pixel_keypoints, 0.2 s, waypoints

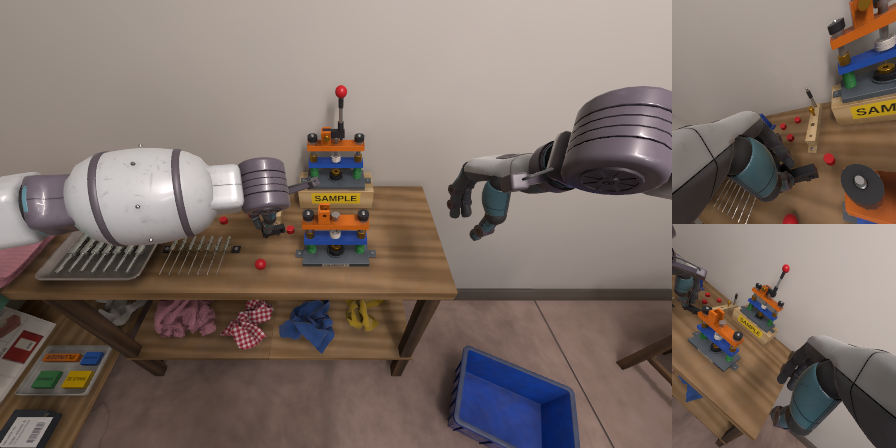R 248 -7 527, 0 69 72, -17 -71 68, 37, tips 21 30 153, 33 87 154, 9 87 155. L -181 0 719, -4 65 76, 58 63 -52, 4, tips 21 -44 153, 34 -69 155, 9 -67 154. Base. Head 0 46. Camera 619, 0 -69 -72

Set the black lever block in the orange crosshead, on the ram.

R657412500640510496623475504t500500500i500500500m500500500 L420430465429489472428482469t501487496i498507497m499506497 B500500500
